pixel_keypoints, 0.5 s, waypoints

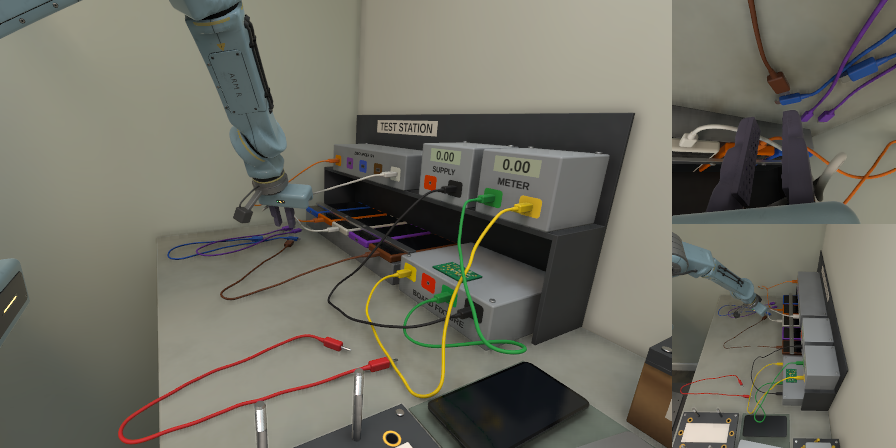R -119 -8 751, 10 75 65, -96 -10 27, 20. Base. Camera 275, 2 -96 -28

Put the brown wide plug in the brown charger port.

R436436522453505523436503518 B500500500
